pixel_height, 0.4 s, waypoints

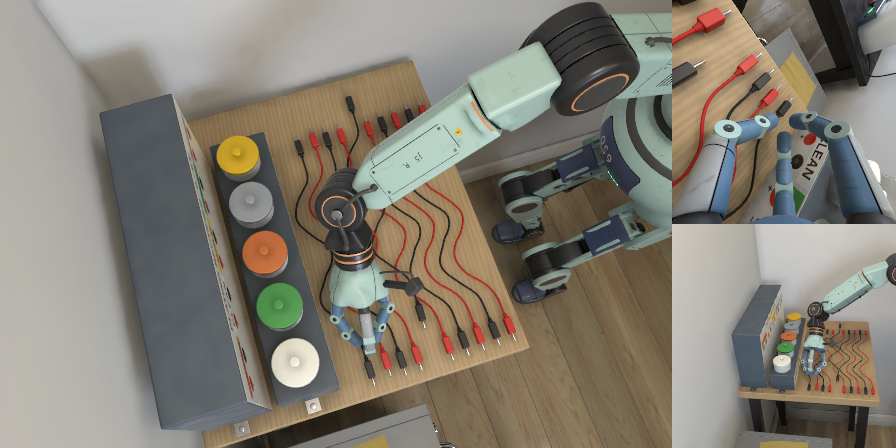R 30 973 145, 13 72 -68, -79 -34 -51, 15, tips 0 -16 146, 13 8 146, -13 8 146. Camera 1026, -2 94 33, 100 2 0

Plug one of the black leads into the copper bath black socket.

R368363032499506501501t500500500i500500500m500500500
